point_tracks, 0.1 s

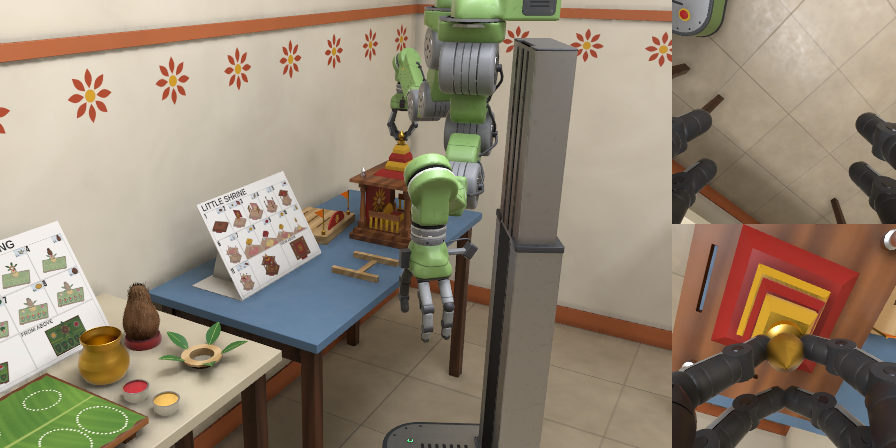R 230 -308 2433, -3 94 33, -99 -8 13, 14, tips 19 -14 147, 18 16 147, -18 6 143, -18 -6 143. L 157 167 1242, 0 94 34, 23 33 -92, 92, tips 19 54 147, 18 -54 147, -18 -54 146, -18 54 147. Base. Camera 895, 0 -94 -34
0: (403.2, 100.0, 2.394)
1: (406.0, 134.8, 2.431)
2: (396.2, 134.2, 2.436)
3: (0.019, -0.014, 0.147)
4: (0.018, 0.016, 0.147)
5: (-0.018, 0.006, 0.143)
6: (-0.018, -0.006, 0.143)
10: (426.4, 254.6, 1.201)
11: (435.0, 332.1, 1.190)
12: (413.2, 303.5, 1.293)
13: (0.019, 0.054, 0.147)
14: (0.018, -0.054, 0.147)
15: (-0.018, -0.054, 0.146)
16: (-0.018, 0.054, 0.147)
base: (0.000, 0.000, 0.000)

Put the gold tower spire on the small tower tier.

0: (405.7, 100.5, 2.388)
1: (406.0, 135.5, 2.424)
2: (401.0, 134.5, 2.435)
3: (0.019, 0.000, 0.141)
4: (0.016, -0.006, 0.137)
5: (-0.018, -0.004, 0.138)
6: (-0.018, 0.004, 0.138)
10: (426.4, 255.1, 1.201)
11: (434.9, 332.6, 1.190)
12: (413.1, 303.9, 1.293)
